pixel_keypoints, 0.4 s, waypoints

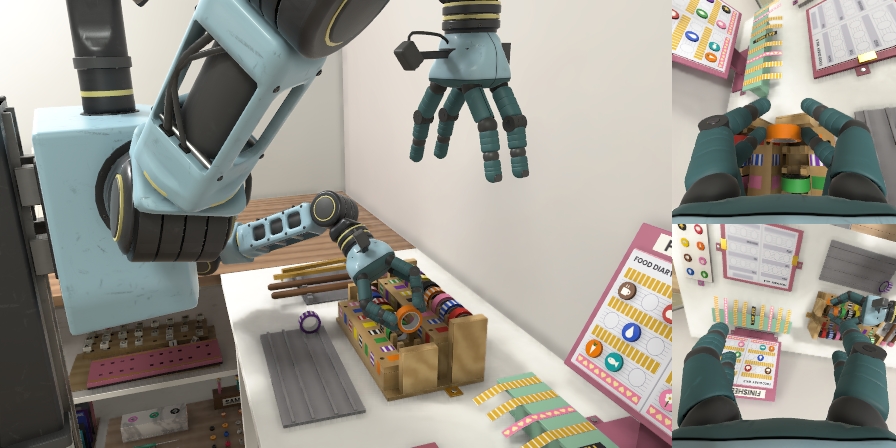R 145 -75 609, 3 95 30, -47 -26 85, 112, tips 19 -66 131, 19 66 131, -19 66 131, -19 -66 131. L 110 139 857, 51 73 -46, -84 53 -10, 30, tips 19 25 131, 19 -22 130, -19 -27 131, -19 27 131. Base. Camera 532, -3 -95 -30

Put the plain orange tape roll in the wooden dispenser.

R632234500669414500591388500 L528575514556671515579649514t500500500i500500500m500504499r500496499
